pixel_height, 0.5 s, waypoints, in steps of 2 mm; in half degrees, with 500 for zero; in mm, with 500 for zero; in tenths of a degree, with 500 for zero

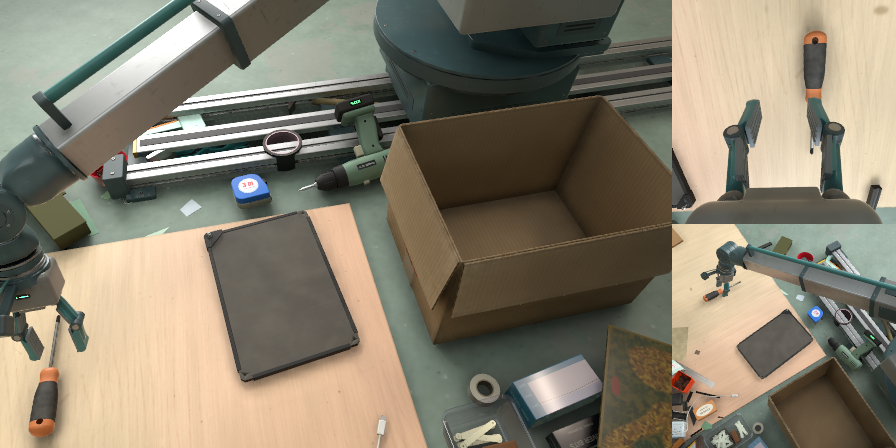R -394 676 324, 7 95 -31, -98 -1 -22, 49. Base. Camera 785, 0 78 63, 100 -1 0

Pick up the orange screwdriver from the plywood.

R039396024536499507500 B500500500
